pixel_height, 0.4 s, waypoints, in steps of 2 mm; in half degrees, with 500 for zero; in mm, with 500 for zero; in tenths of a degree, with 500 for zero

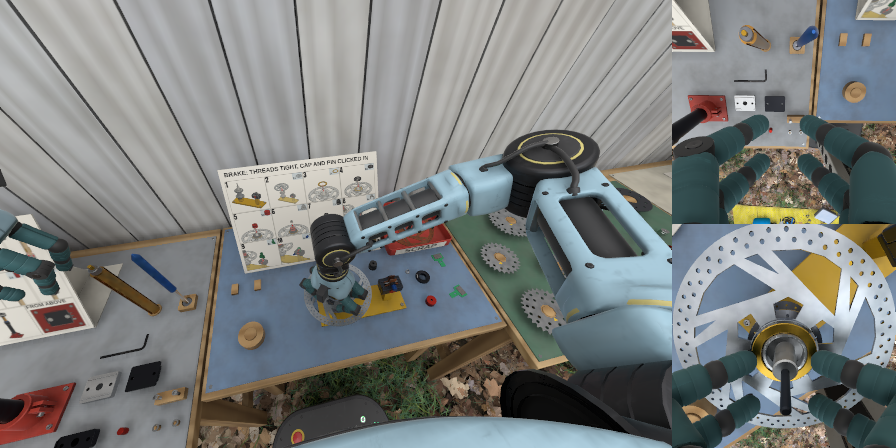R -5 528 230, 0 100 0, 88 0 -47, 35, tips 19 -26 111, 19 26 110, -19 26 110, -19 -26 110. L -409 295 158, 0 100 0, 98 0 21, 24, tips 19 20 131, 19 -20 131, -19 -20 131, -19 20 131. Base. Camera 1393, 0 76 66, 100 0 0

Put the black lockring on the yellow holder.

R332285464500500500499t500500499i500500500m500499500r500501500 L036277549500500500501t500500500i500500500m500500500r500500500 B500500500
